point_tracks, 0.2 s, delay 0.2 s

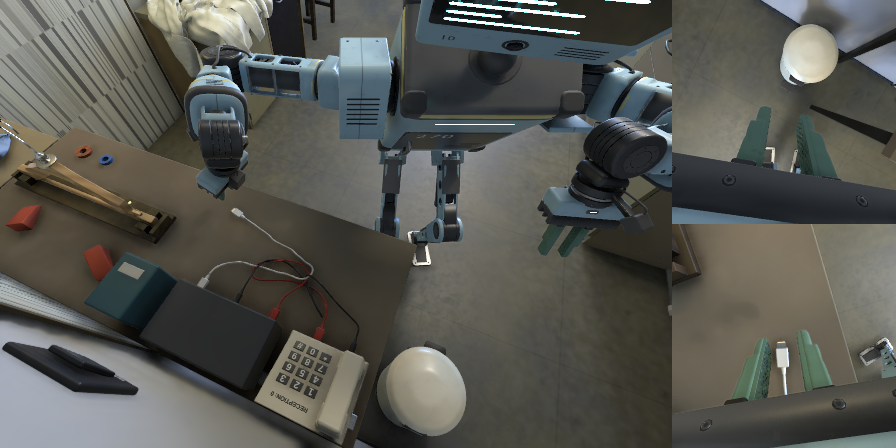R -267 -82 744, -29 34 90, 47 -76 44, 27. L 417 47 588, -2 76 64, -99 -9 7, 27. Base. Camera 669, -1 -51 -86
0: (222.1, 163.5, 0.636)
1: (218.0, 195.9, 0.733)
2: (230.2, 182.1, 0.754)
10: (588.3, 195.9, 0.511)
11: (541.0, 246.4, 0.590)
12: (566.6, 248.7, 0.586)
base: (0.000, 0.000, 0.000)

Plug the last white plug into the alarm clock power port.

0: (225.5, 175.3, 0.630)
1: (221.2, 203.9, 0.731)
2: (235.4, 191.0, 0.749)
10: (588.4, 195.9, 0.511)
11: (541.0, 246.4, 0.590)
12: (566.7, 248.7, 0.586)
